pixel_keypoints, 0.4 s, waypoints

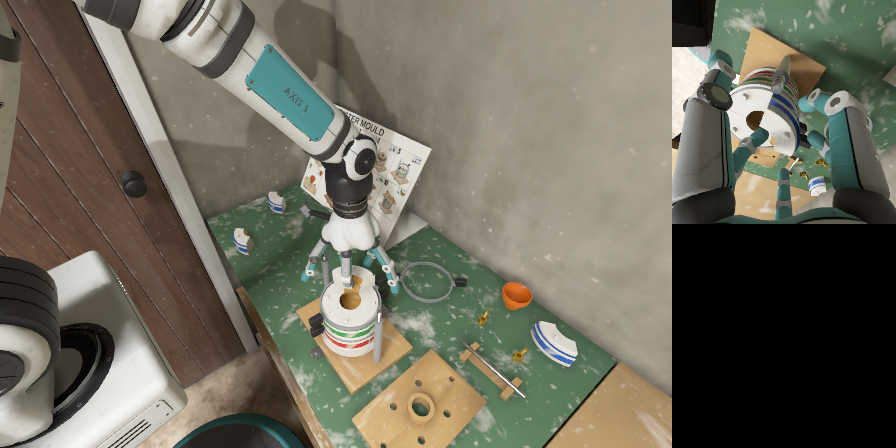R 34 94 640, 6 80 60, 99 -10 3, 133, tips 0 -95 146, 39 -13 147, 23 33 146, -53 72 147, -27 -9 146. Base. Camera 645, -6 -75 -66

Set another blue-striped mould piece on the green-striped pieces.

R487445481456541454526503516t500501500i500500499m500500500r500500500l500500500 B500500500
